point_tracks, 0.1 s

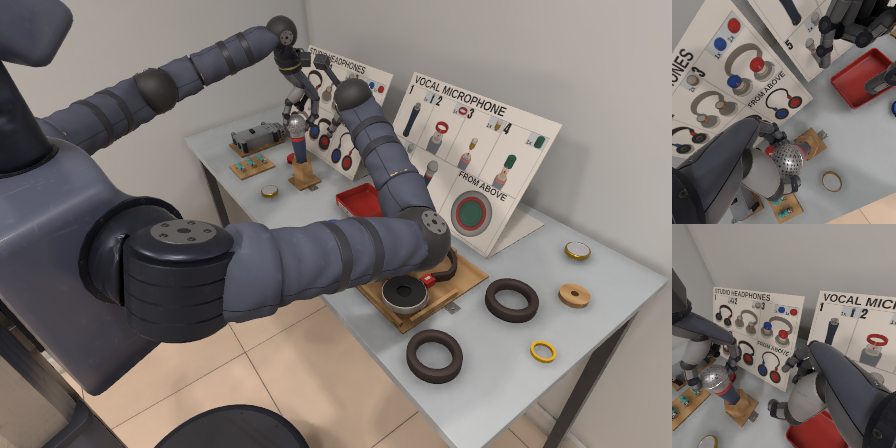R 10 -232 975, -43 33 84, 67 -51 54, 29, tips 15 16 124, 15 78 126, 6 44 74, -10 40 66, -22 39 60. L -104 -265 1073, -35 84 42, -77 0 -64, 44, tips 16 -16 124, 24 -75 125, 6 -75 126, -10 -41 56, -21 -41 51. Base. Camera 637, -9 -78 -62
0: (363.5, 95.9, 0.874)
1: (332.0, 129.6, 0.962)
2: (345.8, 121.8, 0.988)
3: (0.015, 0.016, 0.124)
4: (0.015, 0.078, 0.126)
5: (0.006, 0.044, 0.074)
6: (-0.010, 0.040, 0.066)
7: (-0.022, 0.039, 0.060)
10: (310.2, 76.9, 1.023)
11: (285.3, 120.2, 1.053)
12: (305.5, 123.9, 1.094)
13: (0.016, -0.016, 0.124)
14: (0.024, -0.075, 0.125)
15: (0.006, -0.075, 0.126)
16: (-0.010, -0.041, 0.056)
17: (-0.021, -0.041, 0.051)
base: (0.000, 0.000, 0.000)

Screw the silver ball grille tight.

0: (363.4, 95.9, 0.874)
1: (332.0, 129.6, 0.961)
2: (345.7, 121.7, 0.988)
3: (0.016, 0.016, 0.124)
7: (-0.022, 0.039, 0.059)
10: (311.9, 80.1, 1.001)
11: (286.7, 119.1, 1.064)
12: (304.4, 124.9, 1.080)
13: (0.016, -0.038, 0.119)
14: (0.023, -0.064, 0.123)
15: (0.006, -0.063, 0.122)
16: (-0.010, -0.043, 0.055)
